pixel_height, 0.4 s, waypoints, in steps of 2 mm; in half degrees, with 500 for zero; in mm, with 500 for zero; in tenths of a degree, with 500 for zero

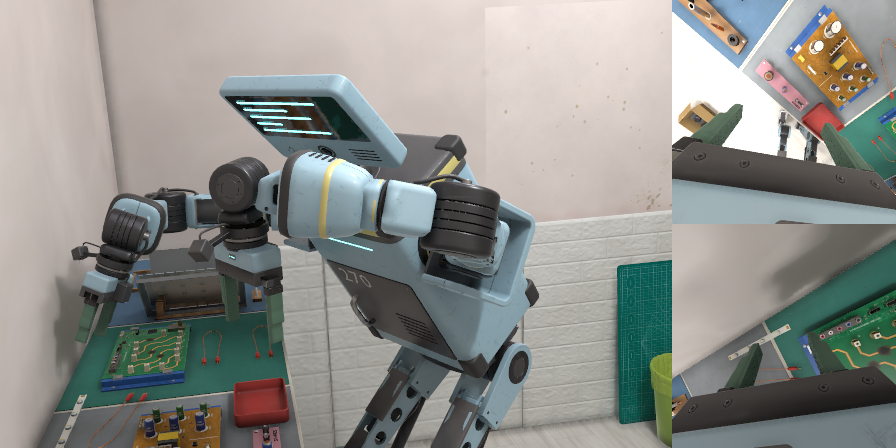R -498 507 1290, -37 91 -18, 13 24 96, 64. L -145 389 996, 0 100 0, -62 0 79, 110. Base. Camera 1411, -1 24 97, 100 6 0

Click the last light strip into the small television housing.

R092383426528468487507 L252322511 B500500500
